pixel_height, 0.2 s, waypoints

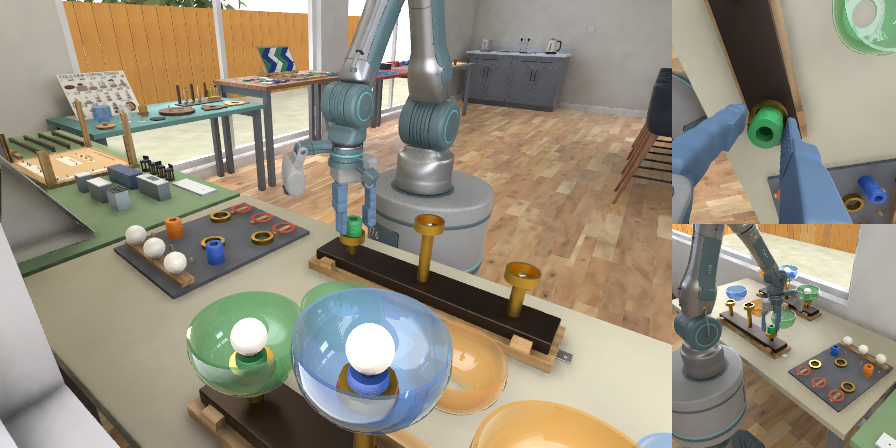R 21 372 747, -1 100 0, -93 -1 -37, 46. Base. Camera 484, 0 44 90, 100 -1 0

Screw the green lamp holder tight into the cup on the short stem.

R349228112501402500500 B500500500
